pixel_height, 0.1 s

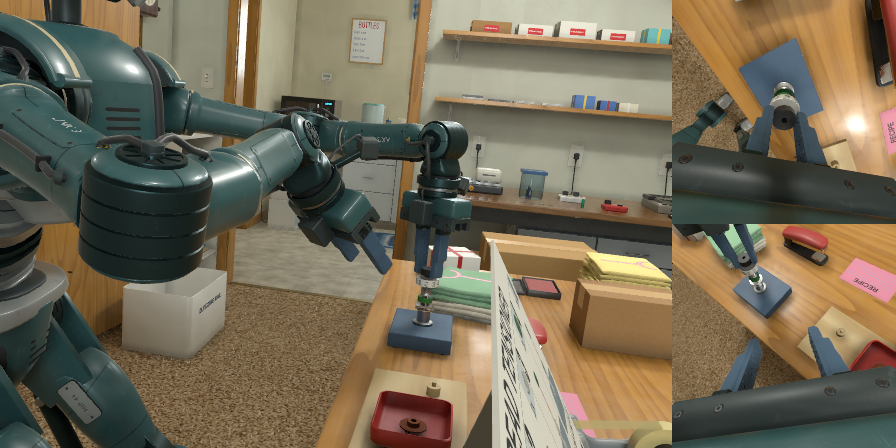R 58 205 823, 53 71 46, 64 1 -77, 56. L 175 257 994, 0 100 0, 64 0 -77, 25. Base. Camera 380, 2 19 98, 100 -9 0

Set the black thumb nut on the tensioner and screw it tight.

R365256174 L429267123501555500488 B500500500
